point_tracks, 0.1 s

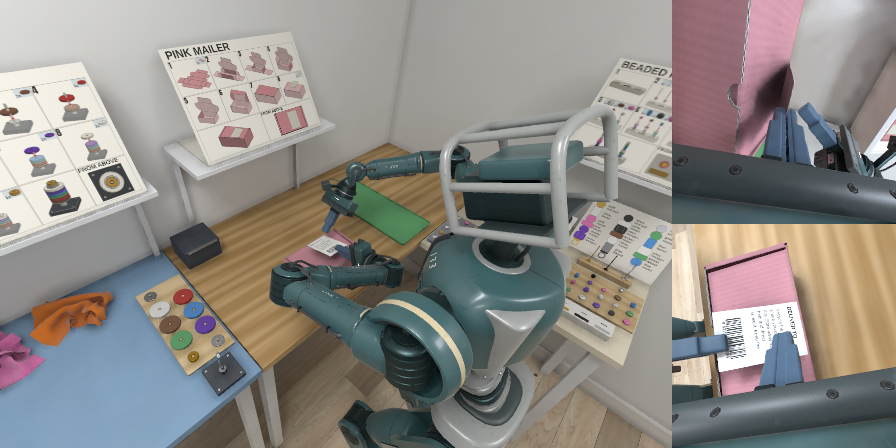R -31 15 1105, -45 87 20, -70 -48 53, 0. L 11 80 1064, -68 -26 69, -15 -87 -48, 0. Base. Camera 1663, 5 -76 -65
0: (342.1, 195.1, 1.081)
1: (327.5, 229.2, 1.100)
2: (323.3, 226.2, 1.111)
10: (367.0, 261.6, 0.982)
11: (338.2, 245.9, 1.059)
12: (339.1, 251.2, 1.069)
base: (0.000, 0.000, 0.000)

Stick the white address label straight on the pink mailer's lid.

0: (336.9, 201.7, 1.079)
1: (322.2, 235.7, 1.098)
2: (318.1, 232.6, 1.109)
10: (367.8, 266.8, 0.989)
11: (339.1, 250.1, 1.065)
12: (340.0, 255.4, 1.075)
